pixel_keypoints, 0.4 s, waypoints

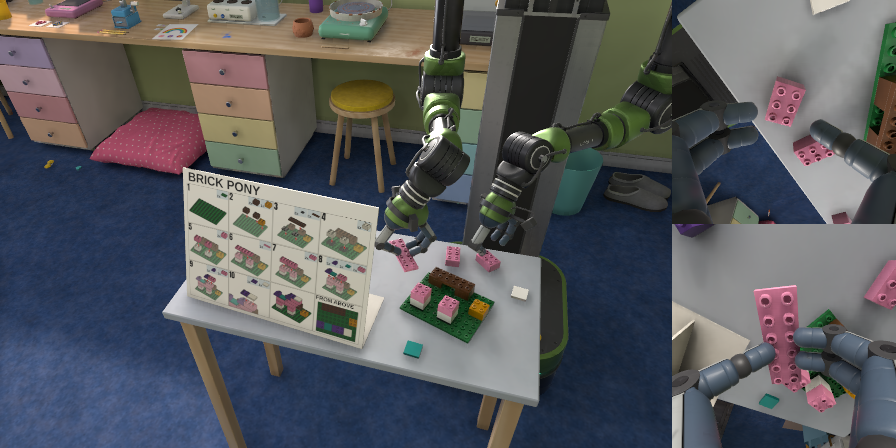R 148 64 1095, 5 76 65, 96 -21 17, 15, tips 0 -16 128, 12 16 130, -12 16 130. L 350 56 1145, 5 76 65, -76 45 -46, 43, tips 0 30 129, 12 -29 130, -12 -29 130. Base. Camera 848, -5 -76 -65

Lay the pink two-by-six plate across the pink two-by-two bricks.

R591501445583571447590564450t500505497i500496498m500496498 L660473500644544501659526499t500500500i500501500m500500500 B500500500
